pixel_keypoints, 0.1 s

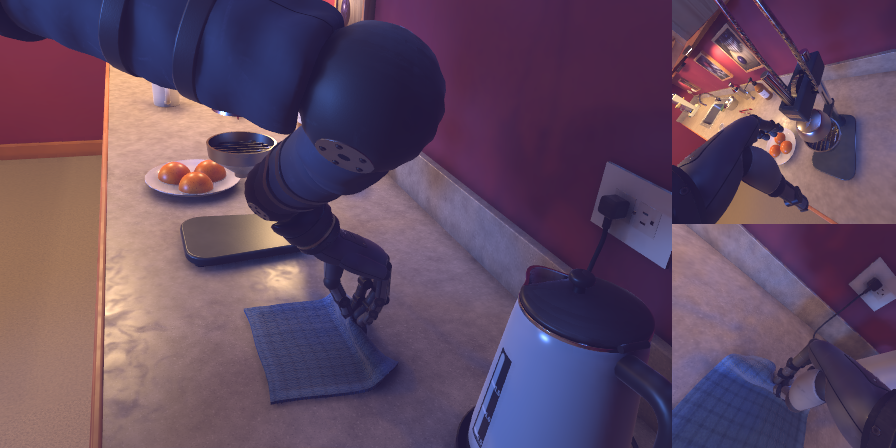R 26 113 809, -1 89 46, 96 -13 26, 0, tips 15 36 124, 21 49 125, 8 50 126, -12 47 121, -27 49 109. L -233 -263 859, -6 89 45, -45 38 -81, 96, tips 15 12 123, 21 -106 124, 4 -106 125, -13 -107 122, -28 -104 102. Camera 1431, 6 -89 -45

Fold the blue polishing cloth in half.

R488506477487625483502619483t504534483i497479489m497488494r500500500l500500500 L333114500310234500364219500
